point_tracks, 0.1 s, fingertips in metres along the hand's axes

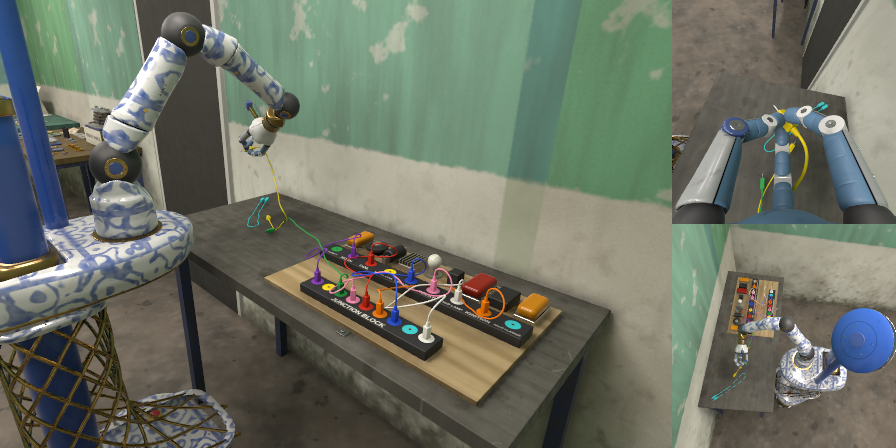R -284 -251 1400, -58 34 75, 80 5 60, 5, tips 0 -7 144, 11 2 146, -12 4 146. Base. Camera 558, 1 -93 -37
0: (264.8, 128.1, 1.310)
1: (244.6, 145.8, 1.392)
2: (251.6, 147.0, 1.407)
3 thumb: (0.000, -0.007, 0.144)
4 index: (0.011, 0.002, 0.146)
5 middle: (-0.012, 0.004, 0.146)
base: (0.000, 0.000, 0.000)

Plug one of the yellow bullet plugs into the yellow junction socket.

0: (263.8, 118.3, 1.299)
1: (243.8, 136.2, 1.383)
2: (249.3, 136.3, 1.395)
3 thumb: (0.000, -0.001, 0.141)
4 index: (-0.005, -0.002, 0.137)
5 middle: (0.004, -0.002, 0.137)
